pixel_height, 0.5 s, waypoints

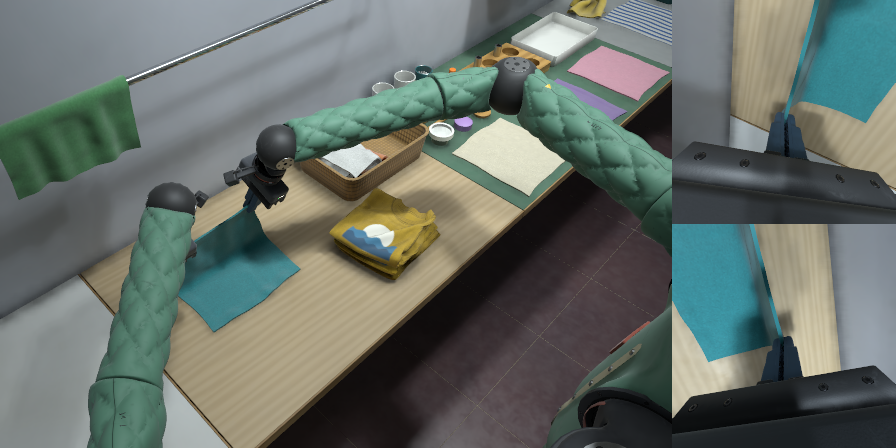R -177 891 931, -37 92 16, -66 -38 65, 3. L -329 892 777, -26 93 26, 66 37 -66, 2. Base. Camera 1027, 1 71 70, 100 -2 0

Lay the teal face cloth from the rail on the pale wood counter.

R279244071534509511497 L201297070524500523498 B500500500
